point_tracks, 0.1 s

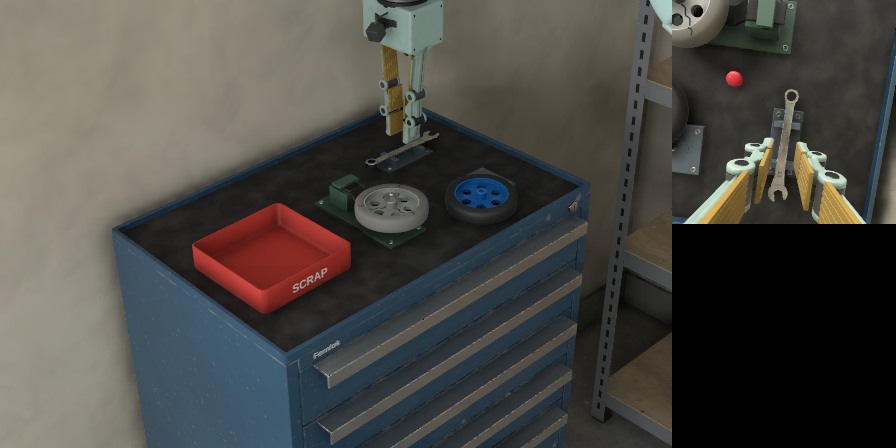R 120 -178 2000, 3 84 54, -66 -39 65, 30. Camera 1001, -3 -84 -54
0: (401.9, 61.7, 1.936)
1: (411.8, 128.2, 1.984)
2: (392.2, 118.9, 2.016)

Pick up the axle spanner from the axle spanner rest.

0: (402.0, 73.4, 1.947)
1: (411.8, 139.2, 1.996)
2: (392.3, 129.8, 2.028)
